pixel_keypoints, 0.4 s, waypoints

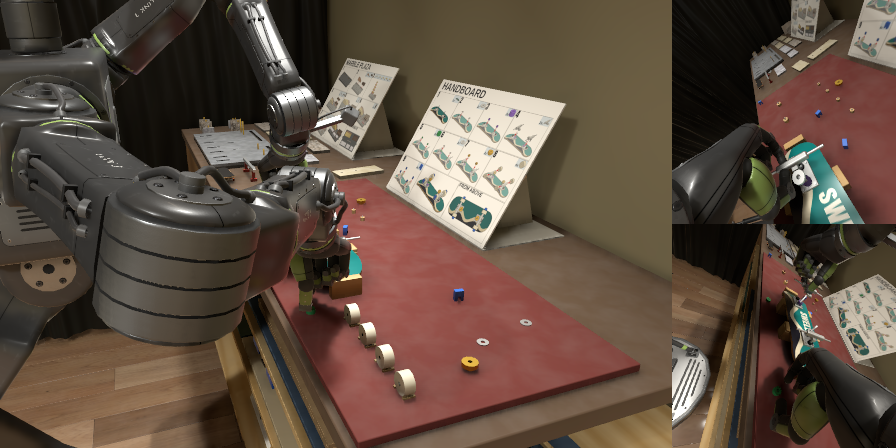R -37 112 796, 0 93 36, 13 -36 93, 12, tips 17 28 107, 17 66 108, 6 44 74, -10 41 66, -22 39 60. L -74 -34 1014, 9 91 40, 37 35 -86, 0, tips 18 -35 106, 19 -55 108, 7 -45 62, -10 -43 56, -22 -42 51. Base. Camera 425, -1 -93 -36

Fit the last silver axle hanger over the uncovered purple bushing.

R472499500472623497476605502t500500500m500500500r500500500l501500499 L451382506459478507457475502t501496498i501506497m500500500r500501500l501501501 B500500500
